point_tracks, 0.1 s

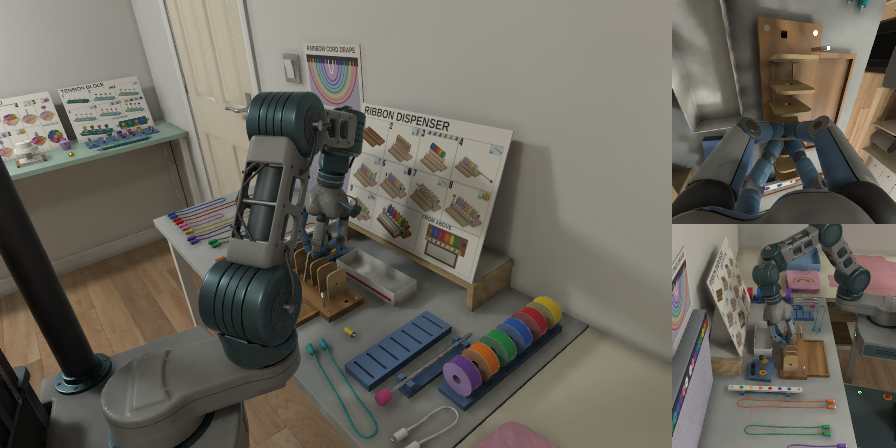R -43 60 1017, -18 92 35, -98 -21 5, 6, tips 0 -12 158, 12 0 157, 0 13 158, -13 0 157. Base. Camera 605, -9 -88 -46
0: (325.5, 200.3, 0.975)
1: (321.9, 250.0, 1.016)
2: (311.0, 247.6, 1.017)
3: (0.000, -0.012, 0.158)
4: (0.012, 0.000, 0.157)
5: (0.000, 0.013, 0.158)
6: (-0.013, 0.000, 0.157)
base: (0.000, 0.000, 0.000)

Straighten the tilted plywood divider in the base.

0: (325.3, 198.3, 0.973)
1: (320.4, 247.9, 1.014)
2: (312.0, 246.0, 1.015)
3: (0.000, -0.002, 0.153)
4: (0.002, 0.000, 0.152)
5: (0.000, 0.000, 0.151)
6: (-0.001, 0.000, 0.151)
